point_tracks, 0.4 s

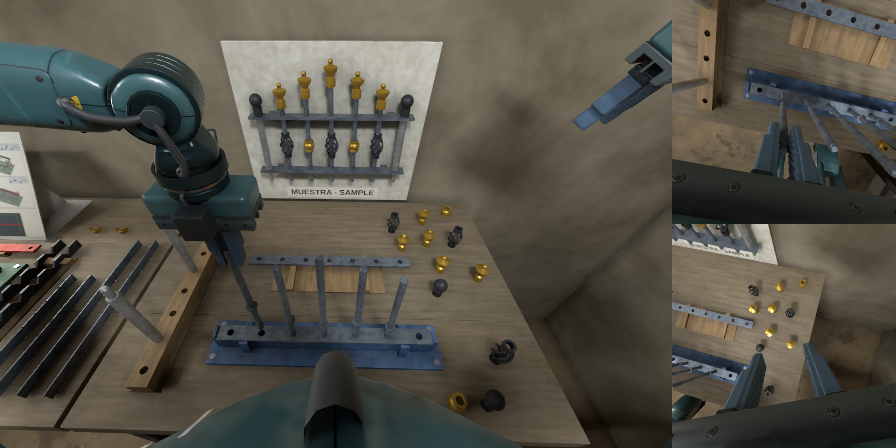R 376 -155 375, -18 41 90, 91 -29 31, 44. L -147 44 368, 0 72 70, 100 1 -2, 11. Base. Head 0 43. Camera 563, 0 -73 -69
0: (723.6, 23.6, 0.267)
1: (583.6, 118.5, 0.365)
2: (610.3, 111.4, 0.385)
10: (199.4, 184.2, 0.284)
11: (241.4, 254.5, 0.368)
12: (219.2, 254.1, 0.368)
base: (0.000, 0.000, 0.000)
head: (-0.002, 0.755)

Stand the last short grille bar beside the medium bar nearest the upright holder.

0: (723.4, 23.3, 0.267)
1: (583.4, 118.3, 0.365)
2: (610.1, 111.2, 0.385)
10: (201.6, 191.0, 0.287)
11: (239.0, 259.3, 0.370)
12: (224.7, 259.1, 0.370)
